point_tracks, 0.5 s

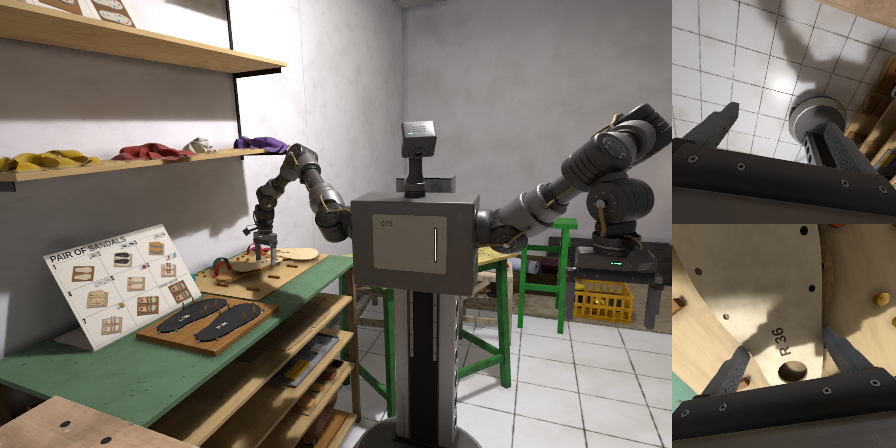R -303 156 1798, 0 99 15, -73 -10 68, 93. L 484 165 743, 5 97 22, -92 -4 40, 110. Base. Camera 568, -5 -97 -22
0: (264.1, 231.7, 1.780)
1: (273.0, 261.4, 1.760)
2: (256.8, 257.1, 1.836)
10: (613.5, 250.7, 0.717)
11: (565.6, 310.9, 0.769)
12: (651.5, 320.4, 0.717)
base: (0.000, 0.000, 0.000)

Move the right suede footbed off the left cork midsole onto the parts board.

0: (263.8, 227.5, 1.777)
1: (272.0, 256.9, 1.759)
2: (257.3, 253.4, 1.829)
10: (613.8, 251.2, 0.716)
11: (565.8, 311.3, 0.768)
12: (651.8, 320.8, 0.717)
